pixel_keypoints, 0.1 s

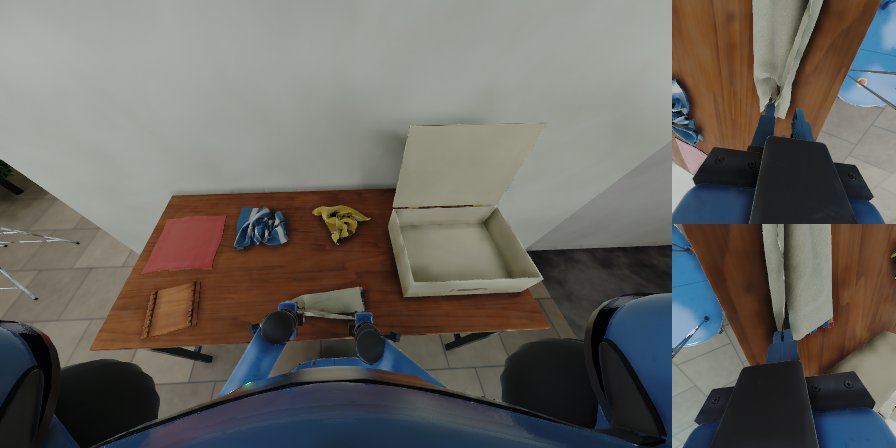R 83 329 778, -2 12 99, -4 -99 12, 2. L -141 304 744, -1 27 96, 4 96 -27, 26. Base. Camera 858, 0 -60 -80

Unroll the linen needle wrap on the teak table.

R528658500523646499522633501 L447639494455645492455623494 B500500500
